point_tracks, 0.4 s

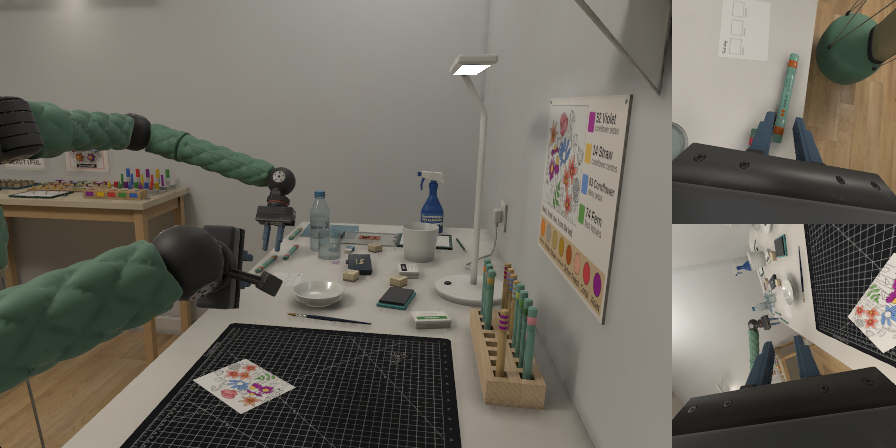R -144 72 818, 16 13 98, -6 99 -12, 28. L -191 68 1556, -11 95 -28, -98 -5 21, 27. Base. Camera 457, 0 -97 -22
0: (213.2, 265.4, 0.700)
1: (244.0, 253.6, 0.821)
2: (241.5, 284.7, 0.815)
10: (276.3, 207.6, 1.590)
11: (262.9, 245.3, 1.561)
12: (278.0, 246.3, 1.551)
base: (0.000, 0.000, 0.000)

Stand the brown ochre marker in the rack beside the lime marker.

0: (213.2, 265.3, 0.700)
1: (243.9, 253.5, 0.821)
2: (241.5, 284.6, 0.815)
10: (276.4, 207.6, 1.588)
11: (263.0, 245.4, 1.560)
12: (278.1, 246.4, 1.549)
base: (0.000, 0.000, -0.001)
